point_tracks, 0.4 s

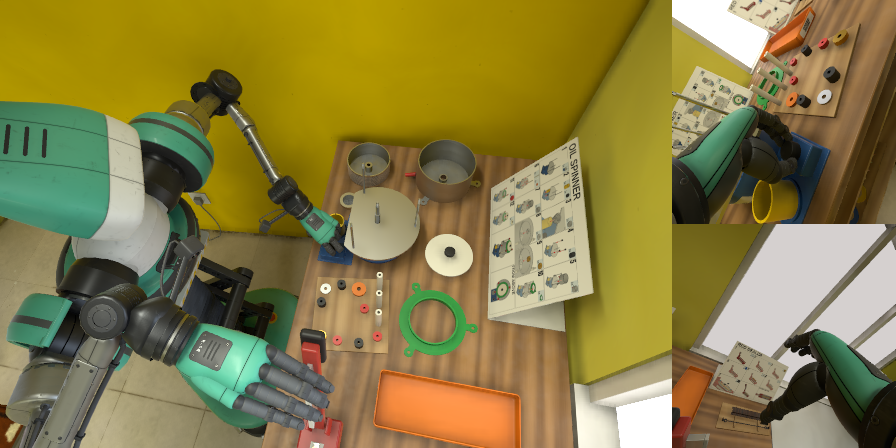R -59 197 538, 53 58 62, 76 0 -65, 96, tips 15 -12 123, 21 106 124, 4 106 125, -13 107 122, -28 104 102. L -17 62 1208, 32 43 85, -66 -54 52, 24, tips 15 -26 124, 24 -65 125, 6 -66 126, -10 -40 60, -21 -40 54. Base. Camera 1129, -8 -50 -86
0: (222.4, 340.0, 0.464)
1: (258.7, 368.1, 0.576)
2: (321.9, 390.1, 0.501)
3: (0.015, -0.012, 0.123)
4: (0.021, 0.106, 0.124)
5: (0.004, 0.106, 0.125)
6: (-0.013, 0.107, 0.122)
7: (-0.028, 0.104, 0.102)
10: (314.0, 227.2, 1.106)
11: (324.1, 240.5, 1.219)
12: (334.3, 249.4, 1.196)
13: (0.015, -0.026, 0.124)
14: (0.024, -0.065, 0.125)
15: (0.006, -0.066, 0.126)
16: (-0.010, -0.040, 0.060)
17: (-0.021, -0.040, 0.054)
base: (0.000, 0.000, 0.000)

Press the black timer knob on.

0: (221.1, 340.1, 0.464)
1: (257.8, 368.1, 0.576)
2: (320.9, 390.2, 0.500)
10: (313.4, 226.6, 1.103)
11: (325.5, 241.5, 1.212)
12: (332.3, 247.3, 1.196)
13: (0.015, -0.031, 0.123)
14: (0.024, -0.062, 0.125)
15: (0.006, -0.063, 0.124)
16: (-0.010, -0.041, 0.057)
17: (-0.021, -0.040, 0.053)
